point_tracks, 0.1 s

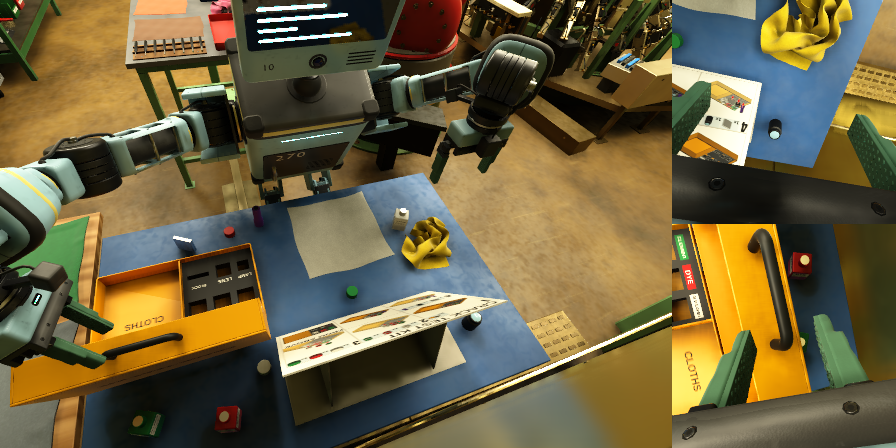R -346 172 477, 41 63 66, 31 59 -75, 47. L 264 -112 700, -6 60 80, 95 -22 24, 110. Base. Camera 812, 6 -60 -80
0: (8.2, 303.3, 0.398)
1: (101.8, 322.7, 0.502)
2: (91.1, 362.5, 0.452)
10: (482.2, 122.8, 0.604)
11: (484.3, 165.1, 0.715)
12: (432.0, 176.0, 0.684)
base: (0.000, 0.000, 0.000)

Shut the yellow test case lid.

0: (28.5, 311.4, 0.413)
1: (114.9, 329.8, 0.516)
2: (106.7, 366.2, 0.469)
10: (482.1, 122.8, 0.604)
11: (484.3, 165.1, 0.715)
12: (431.9, 176.1, 0.684)
